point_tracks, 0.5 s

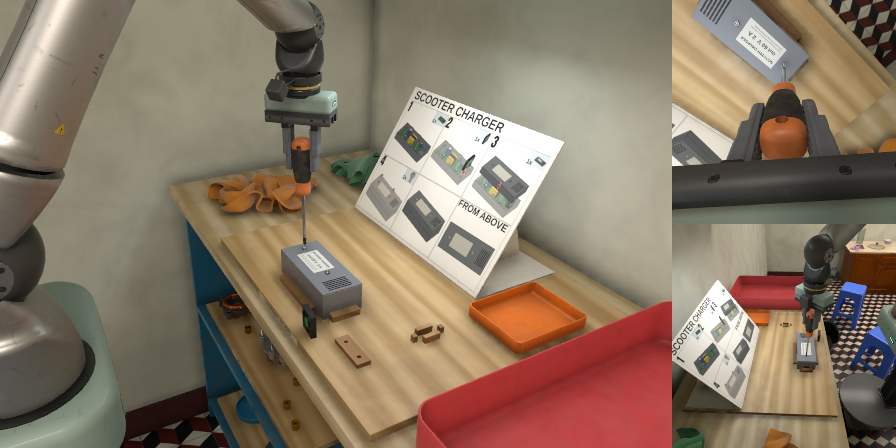R -57 -105 993, 0 89 45, -96 -12 24, 32. Camera 1391, 1 -89 -45
0: (299.7, 91.5, 0.939)
1: (315.9, 162.9, 0.987)
2: (287.3, 159.9, 0.999)

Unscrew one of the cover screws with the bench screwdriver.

0: (300.6, 91.7, 0.939)
1: (304.3, 166.0, 0.975)
2: (300.2, 157.5, 1.011)
